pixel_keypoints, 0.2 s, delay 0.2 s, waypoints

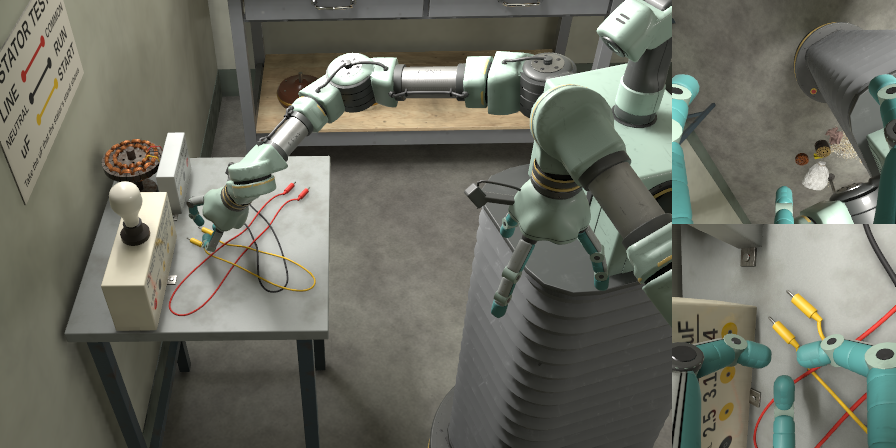R -270 13 1602, -49 42 76, 74 67 11, 24, tips 0 -20 133, 17 10 133, -17 10 133. L 259 61 995, 2 73 69, -29 -65 70, 142, tips 0 82 147, 71 -41 147, -71 -41 147. Base. Camera 1160, -2 -73 -69

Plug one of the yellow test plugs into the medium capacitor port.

R383489520355511520372535519t500500500i500500500m500500500 L713465500 B500501500
